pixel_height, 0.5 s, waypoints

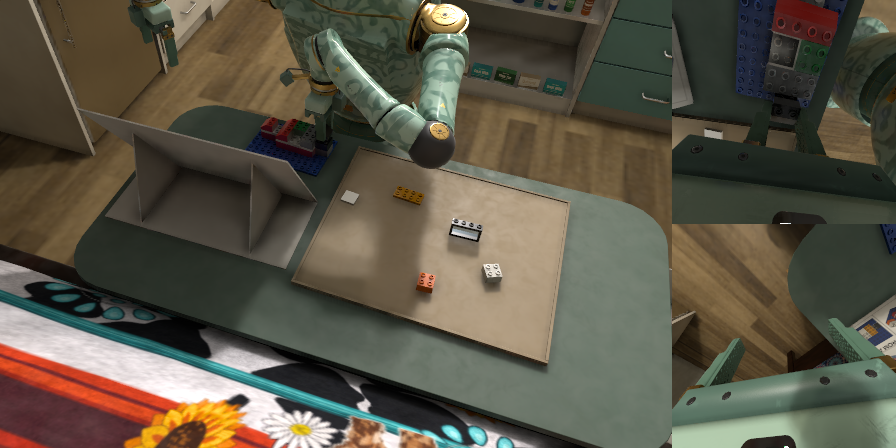R -393 775 1168, 0 100 0, 64 0 -77, 110. L -9 882 1017, 0 100 1, 39 -1 92, 31. Base. Camera 957, 2 77 64, 100 -2 0

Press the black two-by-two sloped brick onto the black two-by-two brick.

R159048183 L323133063500500500469 B500500500
